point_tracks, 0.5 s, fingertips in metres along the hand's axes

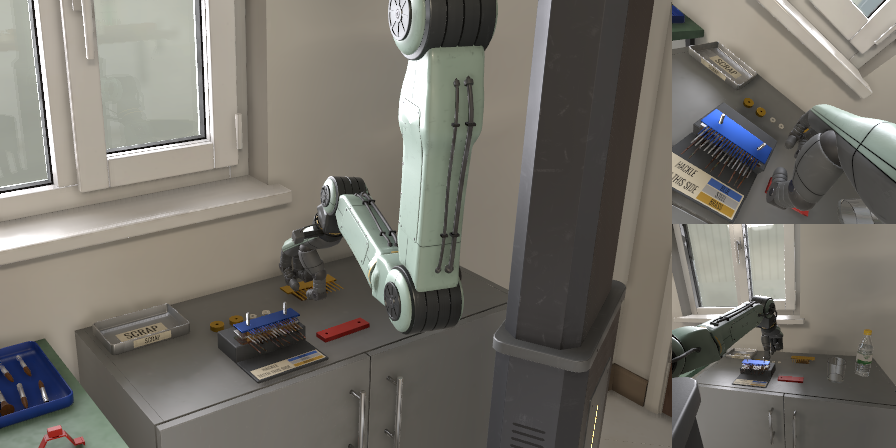R -62 141 1686, 4 94 33, -58 -25 78, 21, tips 23 28 129, 23 84 131, 8 52 89, -13 48 80. Base. Camera 1653, 2 -93 -36
0: (300.6, 237.1, 1.647)
1: (309.5, 297.1, 1.670)
2: (298.1, 290.6, 1.703)
3 thumb: (0.023, 0.028, 0.129)
4 index: (0.023, 0.084, 0.131)
5 middle: (0.008, 0.052, 0.089)
6 ring: (-0.013, 0.048, 0.080)
base: (0.000, 0.000, 0.000)

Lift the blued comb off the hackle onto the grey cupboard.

0: (269.1, 246.7, 1.616)
1: (276.4, 307.7, 1.641)
2: (265.5, 300.3, 1.672)
3 thumb: (0.023, 0.029, 0.129)
5 middle: (0.008, 0.053, 0.089)
